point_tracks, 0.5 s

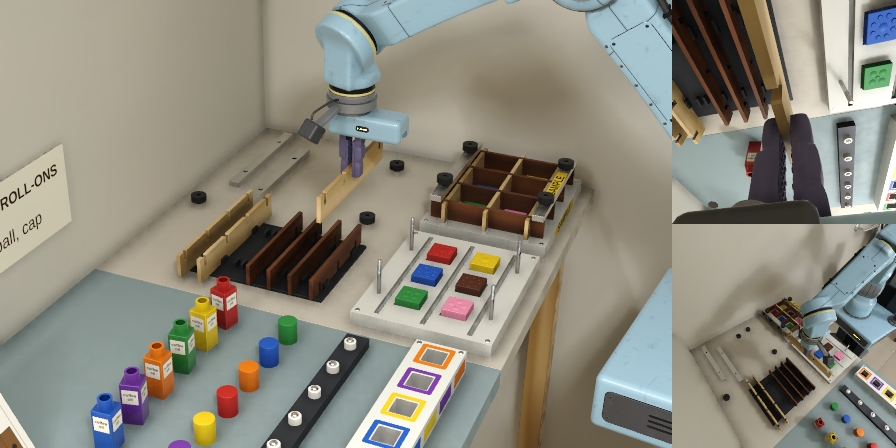R 20 -80 1563, -2 88 47, 92 20 -34, 5. Camera 855, 1 -88 -48
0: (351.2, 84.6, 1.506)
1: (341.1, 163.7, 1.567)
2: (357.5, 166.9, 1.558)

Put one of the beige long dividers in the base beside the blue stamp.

0: (407.6, 121.0, 1.501)
1: (397.1, 199.8, 1.560)
2: (410.6, 202.5, 1.553)
